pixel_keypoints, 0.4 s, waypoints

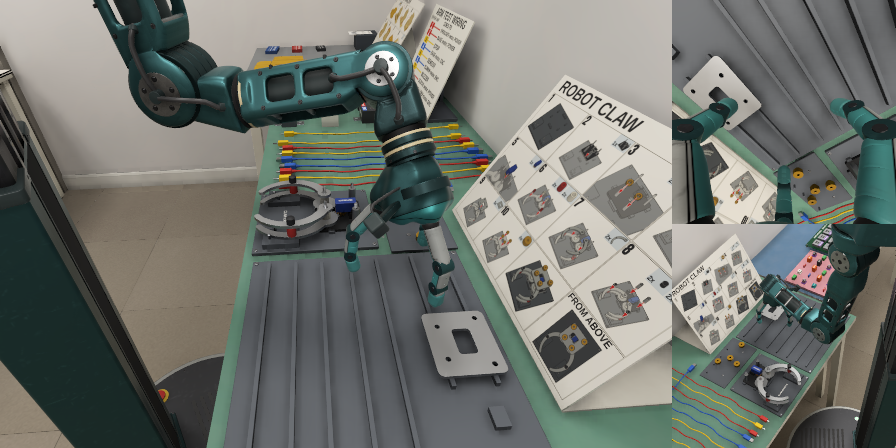R 94 54 541, 2 81 58, -45 -51 73, 119, tips 0 -68 153, 59 34 153, -59 34 153. Base. Camera 446, -2 -81 -58

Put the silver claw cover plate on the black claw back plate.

R662504375692680383598572398t500500500i500500500m500500500 B500500500
